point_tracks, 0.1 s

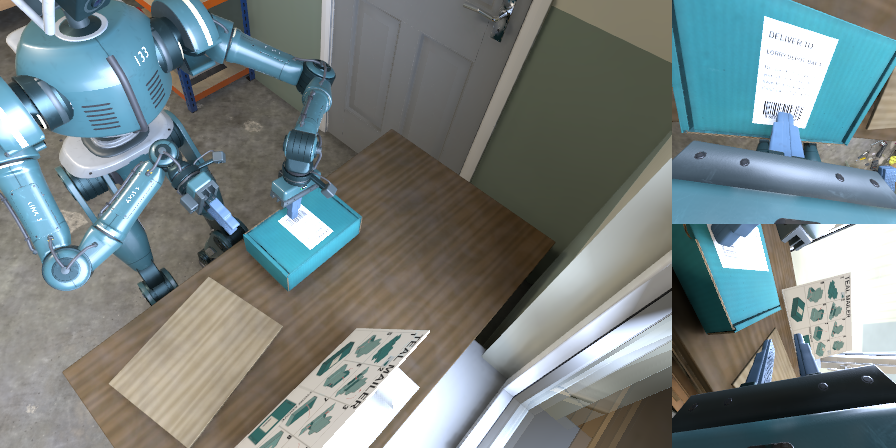R -230 4 1005, 68 73 3, 33 -27 -90, 29. L -105 -28 1108, -15 64 75, -70 47 -54, 0. Base. Camera 986, 5 -56 -82
0: (192.7, 184.6, 1.002)
1: (229.0, 227.8, 1.027)
2: (231.8, 221.8, 0.983)
10: (296.1, 175.9, 1.018)
11: (288.5, 213.5, 1.102)
12: (294.7, 209.8, 1.113)
base: (0.000, 0.000, 0.000)

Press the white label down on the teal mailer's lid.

0: (191.1, 187.4, 0.994)
1: (227.4, 231.1, 1.021)
2: (230.5, 224.5, 0.973)
10: (296.2, 174.3, 1.013)
11: (288.4, 212.1, 1.097)
12: (294.7, 208.3, 1.108)
